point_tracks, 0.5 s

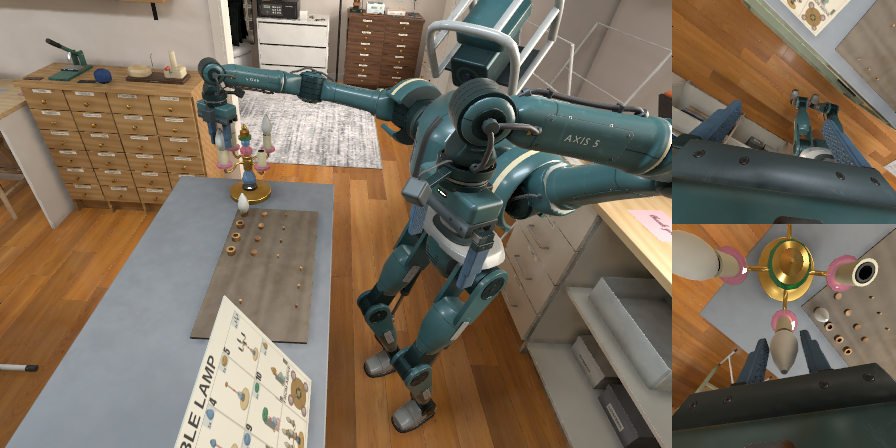R -352 -252 1156, -6 79 61, 87 34 -35, 44. L 150 39 548, -6 78 62, -40 -58 71, 110. Base. Camera 763, 5 -78 -62
0: (214.8, 102.2, 1.082)
1: (212.3, 138.1, 1.167)
2: (228.3, 143.5, 1.144)
10: (459.4, 179.4, 0.474)
11: (413.6, 223.8, 0.594)
12: (466.9, 280.9, 0.503)
base: (0.000, 0.000, 0.000)

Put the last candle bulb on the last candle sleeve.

0: (211.9, 86.3, 1.046)
1: (208.9, 124.8, 1.129)
2: (226.5, 129.4, 1.110)
